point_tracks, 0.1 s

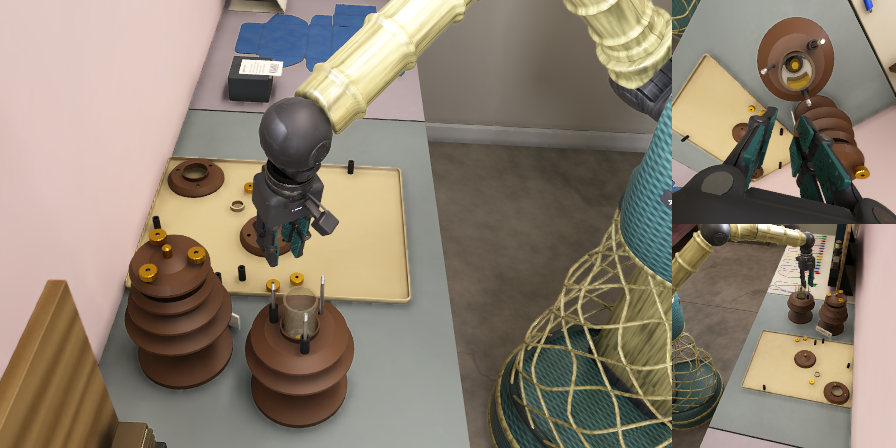R -82 27 930, -15 58 80, -86 32 -39, 28. Base. Camera 1765, 5 -72 -69
0: (286.5, 191.1, 0.834)
1: (293.7, 236.3, 0.940)
2: (264.6, 247.0, 0.921)
base: (0.000, 0.000, 0.000)

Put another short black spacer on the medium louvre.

0: (278.7, 180.8, 0.879)
1: (283.1, 224.5, 0.985)
2: (257.5, 237.4, 0.962)
